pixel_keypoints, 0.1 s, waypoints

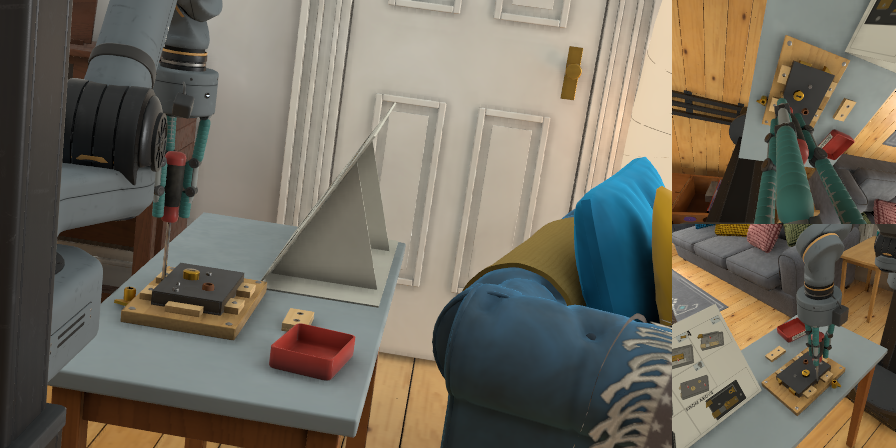R -238 -26 1585, -13 96 24, 60 -11 79, 29. Camera 529, 12 -96 -24

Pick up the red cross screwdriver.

R342327497329452504339450490
